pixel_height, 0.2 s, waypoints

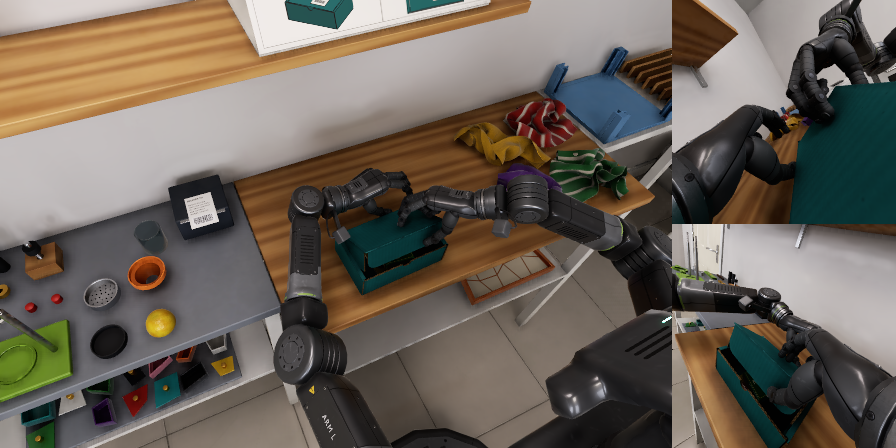R 176 719 513, -47 88 -10, -77 -36 53, 50, tips 17 13 124, 24 78 126, 6 79 125, -10 40 66, -21 39 60. L 149 747 612, 68 70 21, -59 69 -41, 48, tips 14 -15 124, 24 -78 125, 6 -79 125, -10 -41 66, -21 -39 59. Base. Camera 833, 1 81 59, 100 -1 0

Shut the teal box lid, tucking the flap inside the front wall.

R413228111499501498485t496504500i500500500m501500501r500500500l500500499 L396200085500500500499t503499501i500500500m500500500r500500500l500500500 B500500500
